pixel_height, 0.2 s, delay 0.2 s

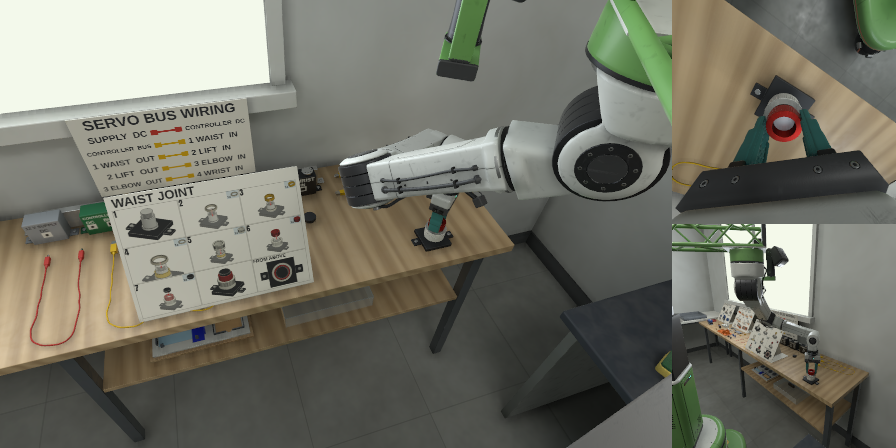R 312 823 804, 0 100 0, -50 0 -86, 44. Base. Camera 895, 3 72 69, 100 -4 0

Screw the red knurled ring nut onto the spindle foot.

R437221070500601500490 B500500500
